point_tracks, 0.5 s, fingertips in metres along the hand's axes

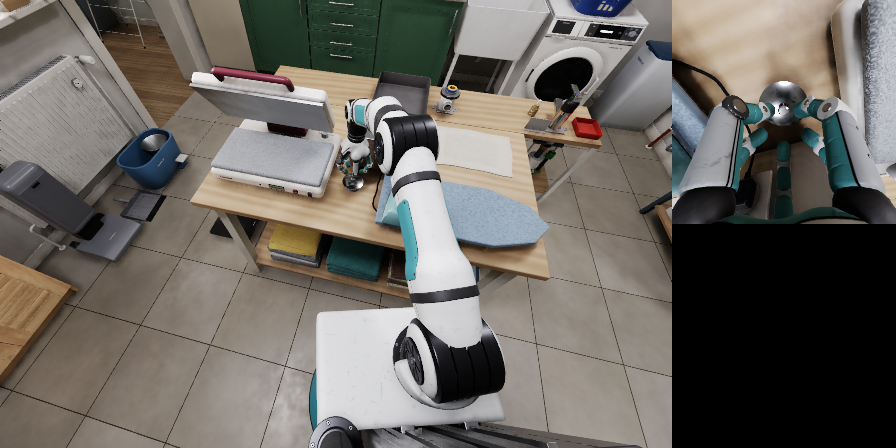R 68 -213 1054, 0 54 84, -2 -84 54, 45, tips 0 -30 147, 29 -10 147, 18 24 146, -18 25 146, -29 -9 146. Base. Head -3 57. Camera 877, 0 -54 -84
0: (354.7, 143.6, 0.953)
1: (353.2, 174.2, 1.036)
2: (352.2, 161.9, 1.071)
3 thumb: (0.000, -0.030, 0.147)
4 index: (0.029, -0.010, 0.147)
5 middle: (0.018, 0.024, 0.146)
6 ring: (-0.018, 0.025, 0.146)
7 little: (-0.029, -0.009, 0.146)
base: (0.000, 0.000, 0.000)
head: (-0.049, 1.001)

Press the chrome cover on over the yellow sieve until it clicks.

0: (354.6, 153.6, 0.991)
1: (353.1, 181.1, 1.079)
2: (352.3, 171.4, 1.106)
3 thumb: (0.000, -0.022, 0.145)
4 index: (0.019, -0.006, 0.145)
5 middle: (0.013, 0.018, 0.144)
6 ring: (-0.013, 0.018, 0.144)
7 little: (-0.021, -0.007, 0.145)
head: (-0.048, 1.001)
